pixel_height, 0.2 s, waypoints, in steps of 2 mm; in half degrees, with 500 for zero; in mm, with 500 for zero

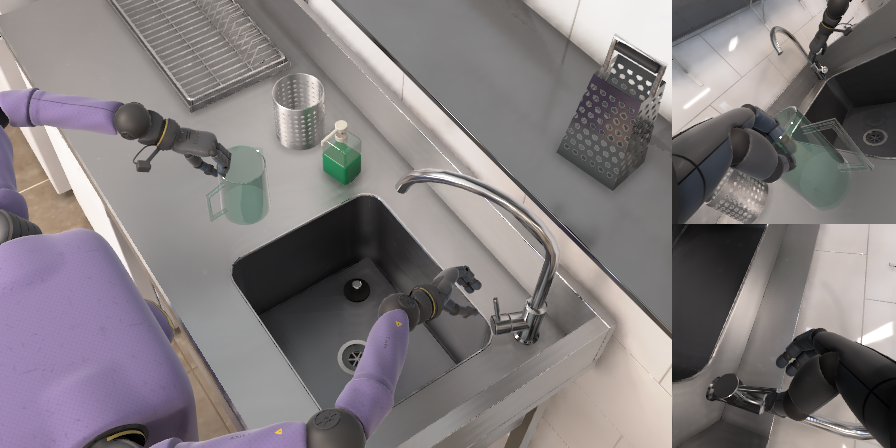R 232 1338 790, 82 57 -4, 9 -7 99, 34, tips 17 15 105, 26 65 106, 7 65 106. L -265 1324 1091, 35 94 -1, -94 35 2, 0, tips 17 -33 105, 26 -48 106, 7 -48 106. Camera 2372, -1 81 58, 100 2 0

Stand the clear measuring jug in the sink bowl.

R470297517500500500501t500500500i500501500m500501500 L234178525500495500500t503479491i500513493m500507497
